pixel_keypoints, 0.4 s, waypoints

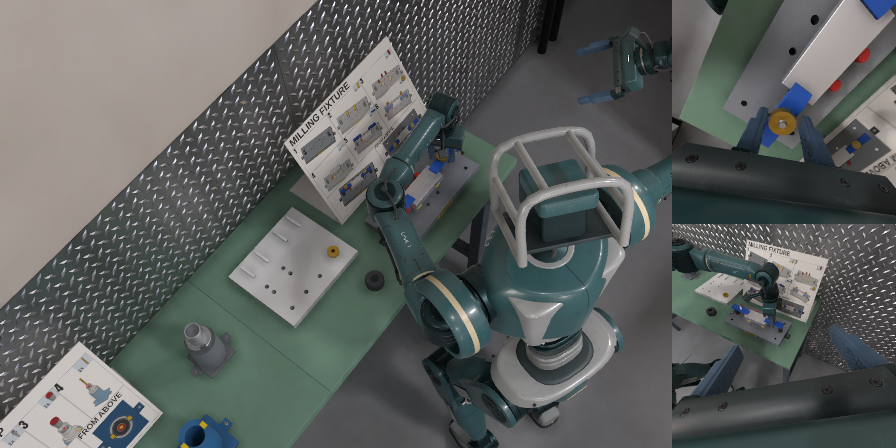R 554 -332 1630, -77 13 63, 7 -96 28, 110. L 281 -182 1938, 12 48 87, -96 -18 23, 40. Base. Camera 1721, -11 -48 -87

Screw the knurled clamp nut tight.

R800257500 L604357500593397498615397502 B500500500
